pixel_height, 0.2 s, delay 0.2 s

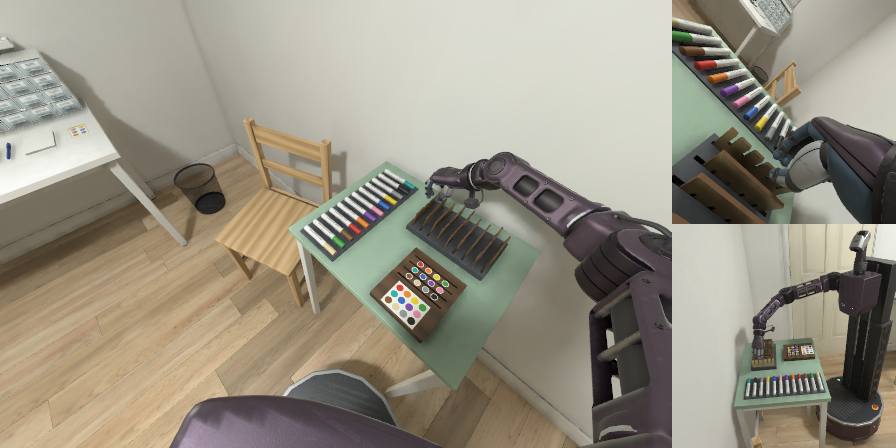R 275 486 475, 3 99 17, -68 -10 72, 10, tips 13 28 105, 20 51 106, 5 50 105, -8 34 56, -18 33 50. Base. Camera 574, 0 79 61, 100 0 0

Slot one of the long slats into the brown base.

R432197078500500500501t500500500i500500500m500500500r500500500l500500500 B500500500
